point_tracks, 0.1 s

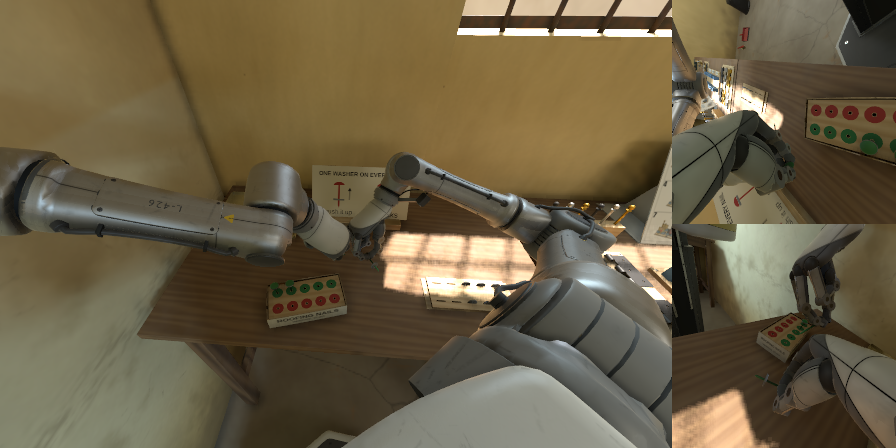R 85 85 654, 11 86 50, -91 29 -30, 0, tips 19 46 122, 19 58 123, 7 48 69, -11 46 62. L -27 49 574, -12 14 98, -89 -46 -4, 2, tips 17 -40 133, 25 -59 135, 8 -56 135, -11 -46 60. Base. Head -34 43. Camera 1387, 0 -73 -68
0: (365.8, 215.5, 0.593)
1: (371.3, 254.8, 0.657)
2: (364.6, 257.3, 0.651)
3: (0.019, 0.046, 0.122)
4: (0.019, 0.058, 0.123)
5: (0.007, 0.048, 0.069)
6: (-0.011, 0.046, 0.062)
10: (327.6, 240.8, 0.456)
11: (318.7, 242.5, 0.573)
12: (327.2, 246.9, 0.574)
13: (0.017, -0.040, 0.133)
14: (0.025, -0.059, 0.135)
15: (0.008, -0.056, 0.135)
16: (-0.011, -0.046, 0.060)
base: (0.000, 0.000, 0.000)
head: (-0.601, 0.750)

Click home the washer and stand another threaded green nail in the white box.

0: (337.4, 215.0, 0.597)
1: (346.0, 252.9, 0.664)
2: (339.7, 256.1, 0.656)
3: (0.018, 0.051, 0.120)
4: (0.019, 0.056, 0.123)
10: (321.0, 250.9, 0.447)
11: (313.5, 244.1, 0.565)
12: (320.3, 249.9, 0.566)
13: (0.019, -0.062, 0.125)
14: (0.023, -0.048, 0.130)
15: (0.006, -0.044, 0.129)
16: (-0.011, -0.047, 0.060)
